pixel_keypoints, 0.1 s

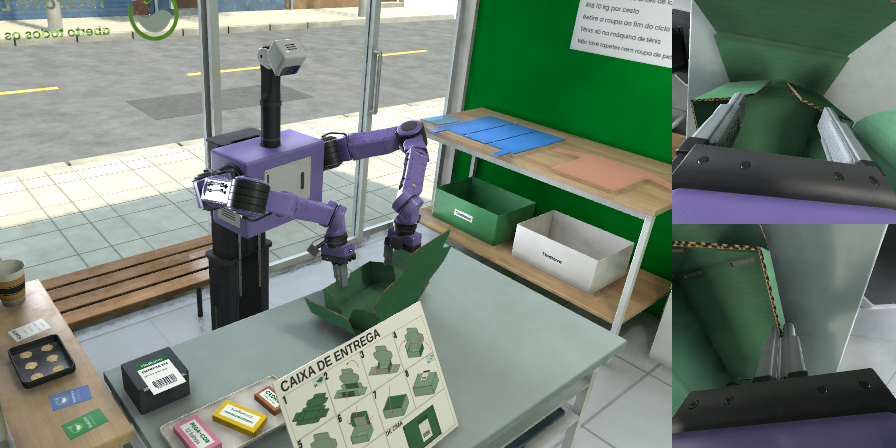R 18 174 1781, 13 95 30, -76 -10 65, 3. L 197 130 1820, -5 90 44, 76 32 -57, 87. Base. Camera 1001, 5 -90 -44

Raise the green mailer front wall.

R501532500507589503503588499 L567514500577575502550557499 B500500500
